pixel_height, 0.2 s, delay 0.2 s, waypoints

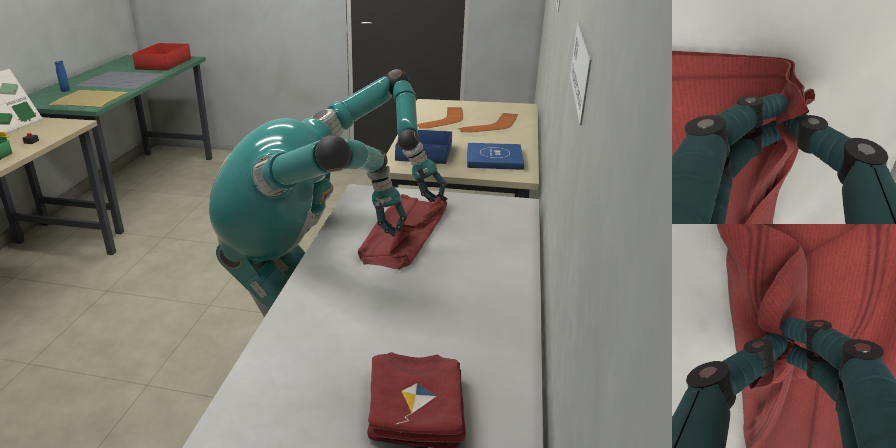R 154 927 1731, 26 96 -8, -91 28 30, 0, tips 0 -6 147, 12 6 147, -12 7 147. L 329 950 2004, 45 88 -17, 83 -48 -29, 0, tips 0 7 145, 12 -5 146, -12 -6 146. Base. Camera 997, -2 46 89, 100 4 0

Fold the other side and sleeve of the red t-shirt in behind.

R387236040500500500500t500529481i500479488m500478489 L437197043500500501500t500474484i500521489m500521489 B500501500
